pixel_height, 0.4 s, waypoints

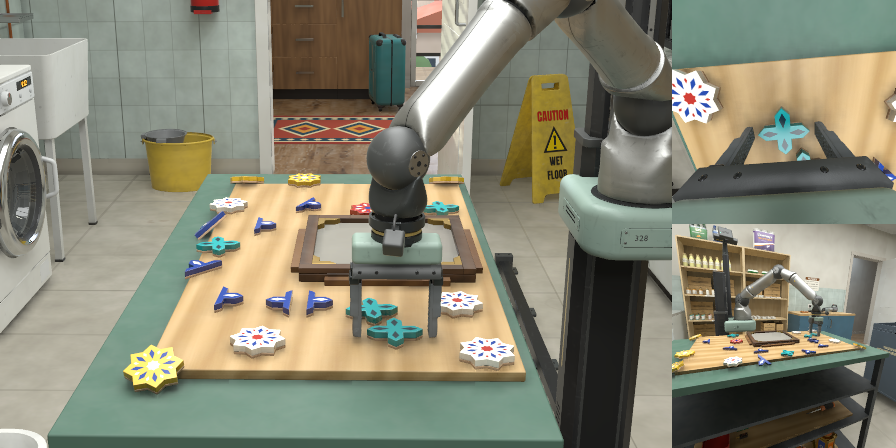R 73 498 1103, -1 100 0, -100 -1 2, 86. Camera 529, 0 31 95, 100 1 0

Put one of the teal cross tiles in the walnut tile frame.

R394326030500500499456
